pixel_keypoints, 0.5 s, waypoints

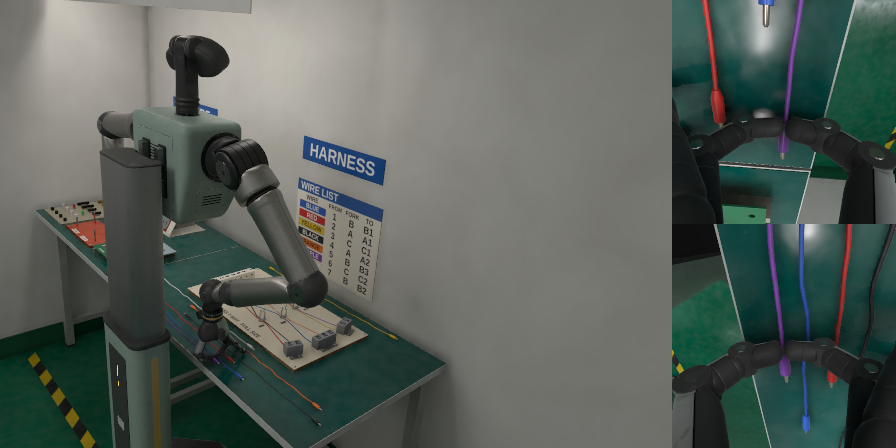R -376 414 1612, -8 93 36, 72 -20 67, 0, tips 0 -10 128, 23 98 133, 0 7 130, -23 96 135. L -815 219 2033, -6 93 35, -72 20 -67, 0, tips 0 10 128, 23 -92 138, 0 -8 129, -23 -91 139. Base. Camera 977, 9 -94 -34

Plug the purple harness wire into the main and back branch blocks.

R391621472383664488389660488t500512493i500492506m500482488r500492505 L291509494294555489299553489t500487492i500509506m500520486r500507504 B500500500
